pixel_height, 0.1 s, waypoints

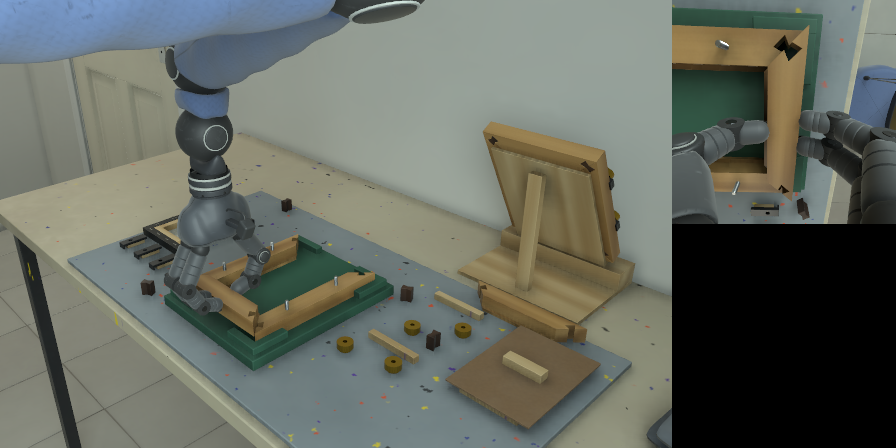R -177 557 874, 2 100 -3, -75 -1 -66, 27, tips 0 -26 158, 15 23 160, -15 23 160. Base. Camera 614, -1 44 90, 100 1 0

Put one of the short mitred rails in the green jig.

R223302051500499500486t500506498i500495498m500493498 B500500500
